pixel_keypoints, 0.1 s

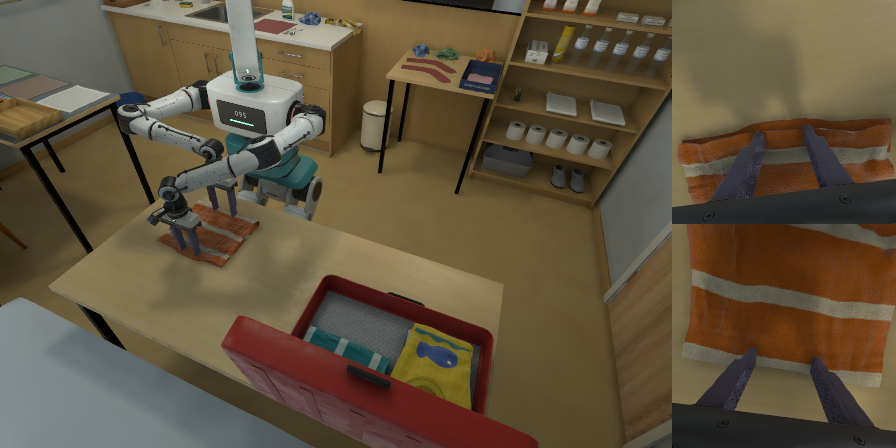R -425 -55 1396, -4 75 66, -91 -29 28, 74. L -509 88 1271, -4 75 66, -92 -29 27, 52. Base. Camera 968, 3 -73 -69

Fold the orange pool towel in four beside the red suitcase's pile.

R384438501397480503382472498 L346499502345531503363543501
